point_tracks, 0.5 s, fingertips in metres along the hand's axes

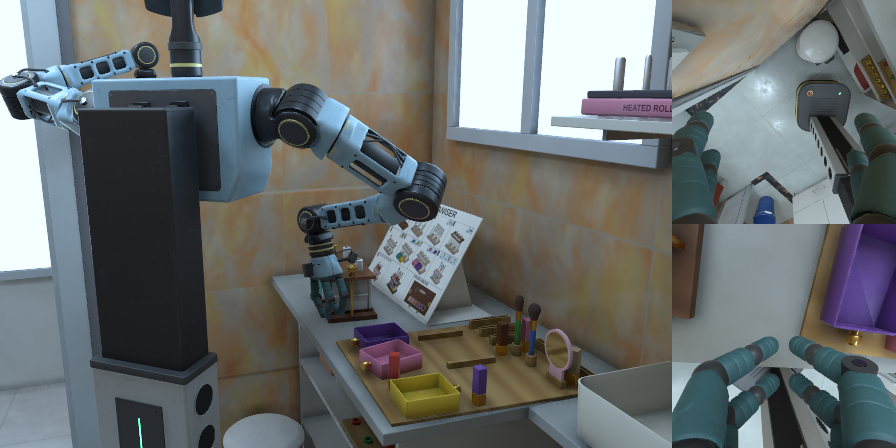R -10 204 1393, 17 98 6, 46 -2 -89, 8, tips 18 -12 131, 19 12 131, -19 12 131, -19 -12 131. L -495 -221 1577, 1 98 21, 93 7 -35, 112, tips 19 66 131, 19 -66 131, -19 -66 131, -19 66 131. Base. Camera 568, -1 -98 -21
0: (322.3, 259.8, 1.385)
1: (328.2, 309.0, 1.405)
2: (333.5, 310.3, 1.380)
3 thumb: (0.018, -0.012, 0.131)
4 index: (0.019, 0.012, 0.131)
5 middle: (-0.019, 0.012, 0.131)
6 ring: (-0.019, -0.012, 0.131)
10: (146.3, 94.5, 1.552)
11: (170.3, 140.9, 1.554)
12: (129.8, 140.0, 1.601)
13 thumb: (0.019, 0.066, 0.131)
14 index: (0.019, -0.066, 0.131)
15 middle: (-0.019, -0.066, 0.131)
16 ring: (-0.019, 0.066, 0.131)
base: (0.000, 0.000, 0.000)

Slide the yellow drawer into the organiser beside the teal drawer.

0: (375.9, 267.4, 1.258)
1: (381.1, 321.2, 1.279)
2: (378.3, 324.4, 1.253)
3 thumb: (0.018, -0.012, 0.130)
10: (146.4, 94.4, 1.551)
11: (170.5, 140.8, 1.554)
12: (129.9, 139.9, 1.600)
